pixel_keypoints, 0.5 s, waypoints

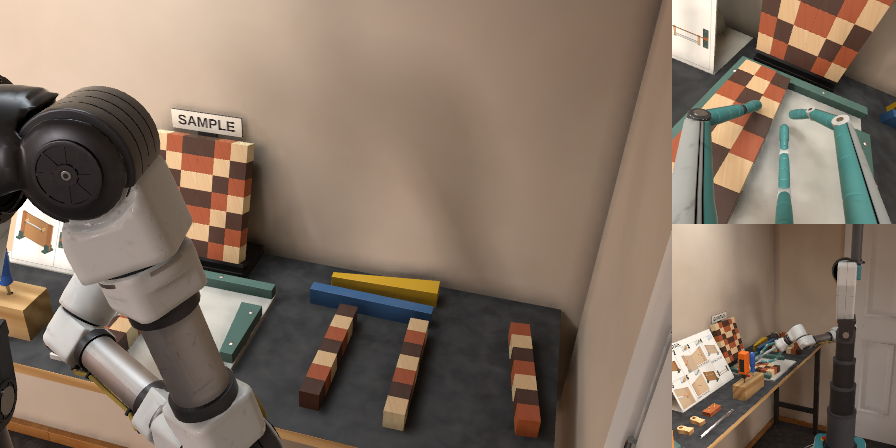R -318 132 1332, 9 13 99, 94 33 -13, 37, tips 0 -45 200, 13 8 200, -13 8 200. Base. Camera 878, 2 -85 -53

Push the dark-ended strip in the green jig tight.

R273609428289632431319642426t500500500i500500500m500499500
